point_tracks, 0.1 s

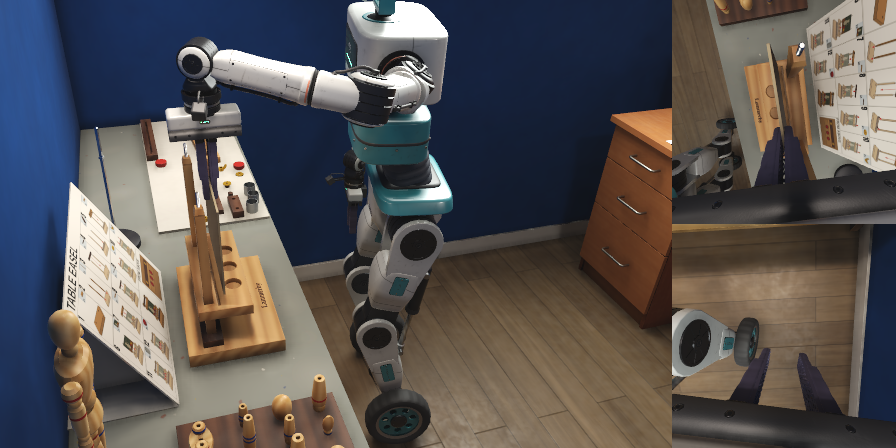R 55 7 2297, -3 84 54, -11 -54 84, 42. L -241 -62 1244, -2 86 52, -96 13 -25, 3. Base. Camera 1728, 3 -84 -54
0: (352.0, 195.6, 2.233)
1: (351.7, 229.8, 2.271)
2: (349.5, 220.3, 2.323)
10: (203.9, 132.3, 1.182)
11: (203.1, 191.1, 1.241)
12: (215.3, 189.7, 1.247)
base: (0.000, 0.000, 0.000)

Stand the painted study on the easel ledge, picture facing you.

0: (351.9, 195.6, 2.233)
1: (351.7, 229.8, 2.271)
2: (349.5, 220.3, 2.323)
10: (199.0, 136.8, 1.189)
11: (199.6, 195.8, 1.245)
12: (210.1, 194.6, 1.250)
